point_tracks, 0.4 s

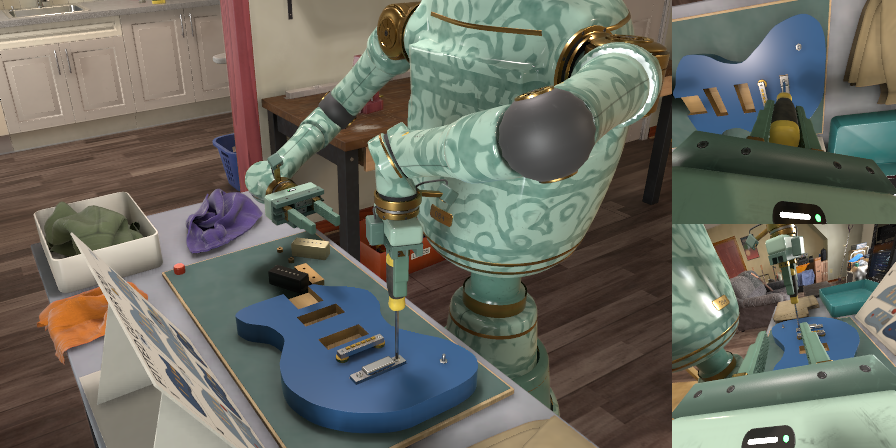R -25 -2 1197, 58 40 -71, -81 28 -51, 44. L 94 90 997, 3 90 44, 17 43 -89, 28. Base. Camera 733, -3 -90 -44
0: (287.2, 197.6, 1.282)
1: (335.5, 217.1, 1.214)
2: (307.0, 226.7, 1.181)
10: (396.6, 211.2, 0.944)
11: (399.9, 289.4, 0.976)
12: (392.0, 273.7, 1.018)
base: (0.000, 0.000, 0.000)

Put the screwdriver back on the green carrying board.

0: (287.2, 197.5, 1.282)
1: (335.5, 217.1, 1.214)
2: (306.9, 226.6, 1.181)
10: (390.5, 188.1, 0.944)
11: (396.9, 264.7, 0.982)
12: (383.6, 254.4, 1.012)
